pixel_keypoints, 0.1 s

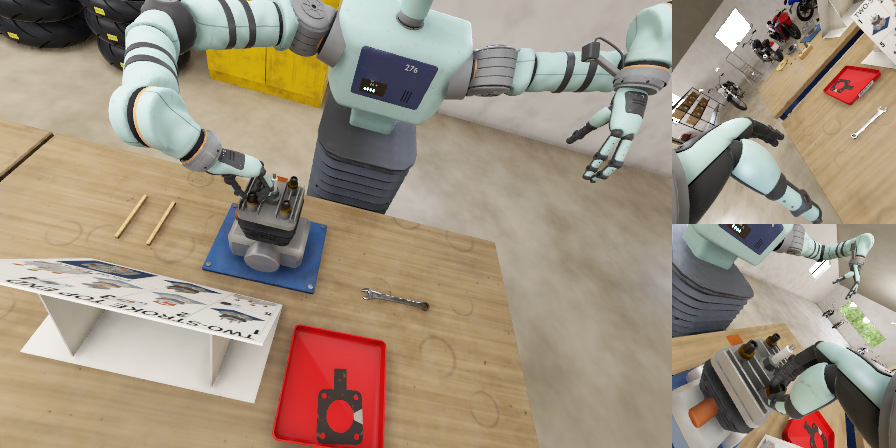R -157 -56 555, -7 56 83, 99 -7 13, 12, tips 11 26 104, 20 44 103, 5 56 107. L 440 -122 539, -20 57 79, 14 -79 60, 81, tips 13 10 103, 18 -89 104, 3 -90 105. Base. Camera 665, 20 -57 -79

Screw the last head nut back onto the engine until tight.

R399386490404462493426451505t501497500i500515501m500502498 L811309499733373500753428500
